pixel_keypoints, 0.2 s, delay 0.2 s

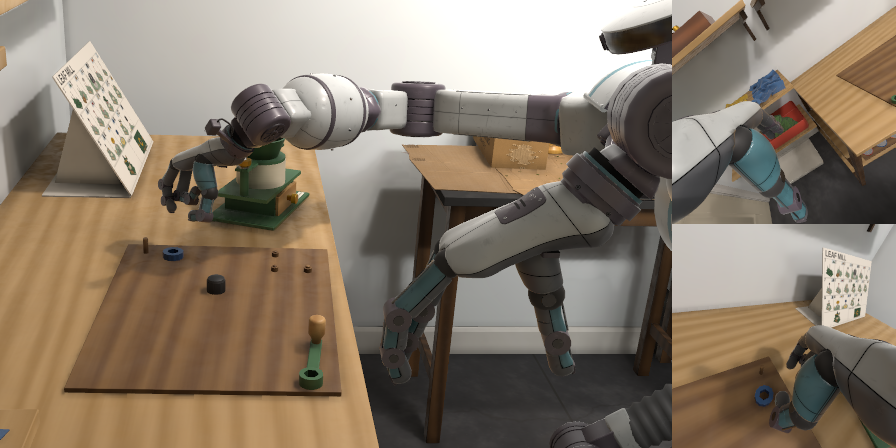R -284 -12 1588, -25 96 13, -72 -28 64, 27, tips 24 25 133, 24 92 135, 9 54 93. L 126 115 747, -5 93 37, 100 3 5, 119, tips 21 13 152, 30 -130 154, 6 -130 154. Base. Camera 665, 5 -93 -37

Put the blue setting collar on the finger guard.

R354432490345532490330519494t500499500i500500500m500500500 L660504500721698500564691500 B500500500
